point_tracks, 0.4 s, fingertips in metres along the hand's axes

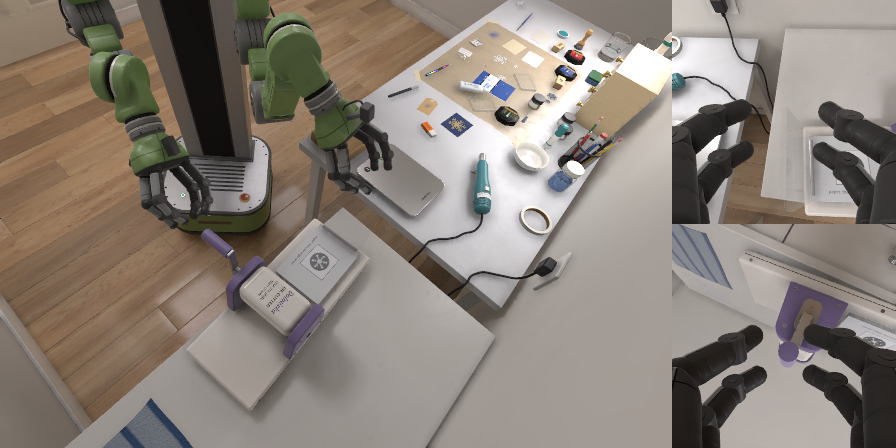R -274 -17 650, 36 91 21, 47 -37 80, 30, tips 18 -23 147, 18 23 147, -18 23 147, -18 -23 147. L 63 -91 658, 52 71 48, -61 70 -38, 50, tips 18 33 146, 18 -33 147, -18 -33 147, -18 32 147. Camera 771, 14 -50 -86
0: (156.5, 152.1, 0.625)
1: (175.6, 218.7, 0.630)
2: (197.5, 209.2, 0.670)
3 thumb: (0.018, -0.023, 0.147)
4 index: (0.018, 0.023, 0.147)
5 middle: (-0.018, 0.023, 0.147)
6 ring: (-0.018, -0.023, 0.147)
10: (335.6, 120.2, 0.601)
11: (358.0, 186.9, 0.645)
12: (379.2, 162.8, 0.671)
13 thumb: (0.018, 0.033, 0.146)
14 index: (0.018, -0.033, 0.147)
15 middle: (-0.018, -0.033, 0.147)
16 ring: (-0.018, 0.032, 0.147)

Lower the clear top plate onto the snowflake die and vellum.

0: (158.7, 157.2, 0.637)
1: (177.5, 222.4, 0.642)
2: (198.8, 212.9, 0.682)
4 index: (0.018, 0.023, 0.146)
5 middle: (-0.018, 0.023, 0.146)
6 ring: (-0.018, -0.023, 0.146)
10: (335.0, 126.1, 0.612)
11: (357.0, 191.2, 0.656)
12: (378.0, 167.3, 0.683)
16 ring: (-0.018, 0.033, 0.147)
